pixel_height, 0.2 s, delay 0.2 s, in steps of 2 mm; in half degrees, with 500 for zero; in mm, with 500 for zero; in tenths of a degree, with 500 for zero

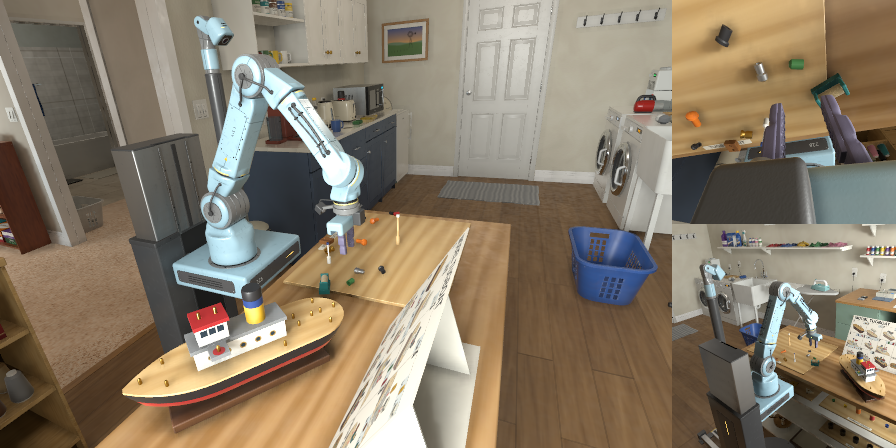R 10 428 888, 4 100 -2, -45 0 -89, 35. Base. Camera 1390, -2 39 92, 100 6 0

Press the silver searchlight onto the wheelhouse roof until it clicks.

R359253452500500500500 B500500500
